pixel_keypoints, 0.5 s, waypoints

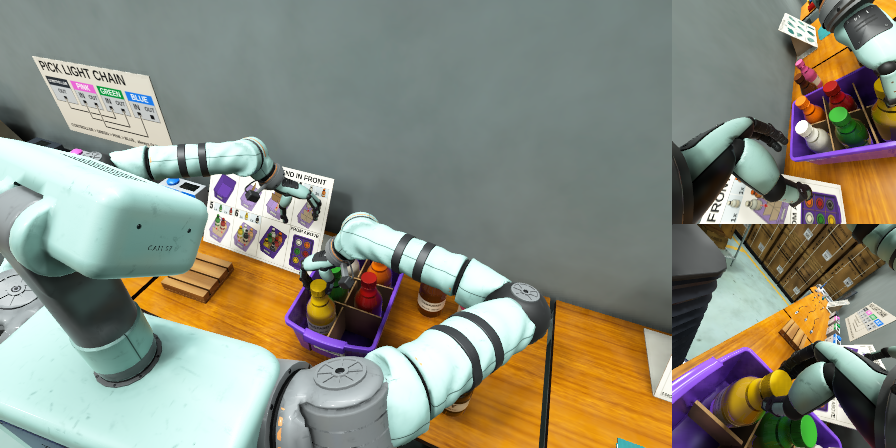R -40 140 853, 4 76 65, -92 -22 32, 29, tips 14 16 105, 18 58 105, 3 57 105. L -88 -16 939, 3 77 64, -98 14 -12, 59, tips 13 -4 104, 18 -75 106, 3 -75 105. Base. Camera 854, -3 -76 -65

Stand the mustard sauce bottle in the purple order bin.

R478552525489609526475603520t502531490i499479493m501489496 L459427500446492499480485500t500500500i500500500m500500500 B500500500
